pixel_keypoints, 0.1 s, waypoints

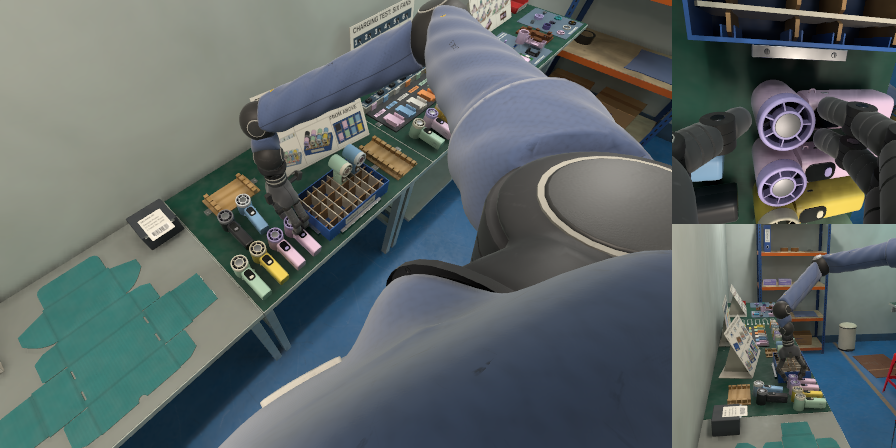R -146 -9 1027, 10 63 77, 70 51 -50, 56, tips 0 -40 176, 15 38 178, -15 38 178. Base. Camera 1719, 0 -55 -83

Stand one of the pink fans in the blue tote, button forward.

R445456500447488496459501504t500511500i500489500m500489500 B500500500
